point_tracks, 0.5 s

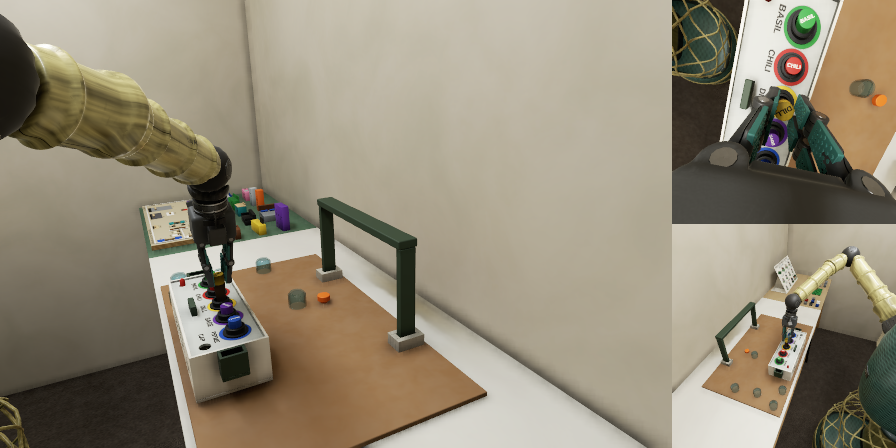R -244 98 927, -5 86 51, 91 -17 39, 22. Base. Camera 538, -5 -95 -30
0: (211.3, 220.1, 0.866)
1: (206.1, 272.6, 0.918)
2: (226.5, 268.3, 0.935)
base: (0.000, 0.000, 0.000)

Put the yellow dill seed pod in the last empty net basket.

0: (213.4, 238.6, 0.876)
1: (208.5, 289.4, 0.929)
2: (228.1, 284.9, 0.945)
